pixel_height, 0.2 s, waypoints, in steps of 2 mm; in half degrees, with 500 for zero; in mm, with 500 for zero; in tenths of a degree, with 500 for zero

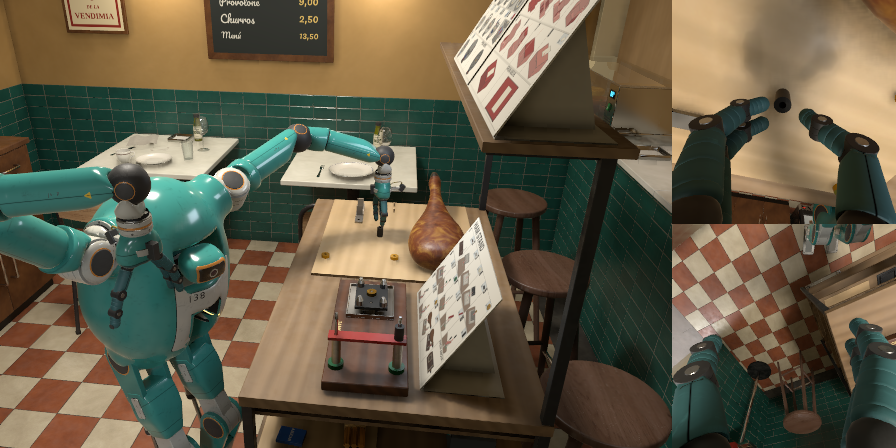R -350 573 877, 0 100 0, 49 0 87, 126, tips 0 -75 146, 12 74 147, -12 74 147. L 171 809 1780, 0 100 -1, 14 -1 -99, 30, tips 0 24 146, 12 -23 147, -12 -23 146. Base. Camera 1767, 1 42 91, 100 -1 0

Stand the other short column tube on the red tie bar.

R146300597i500500500m500500500 L380225466500500500499t500500500i500500500m500501500 B500500500
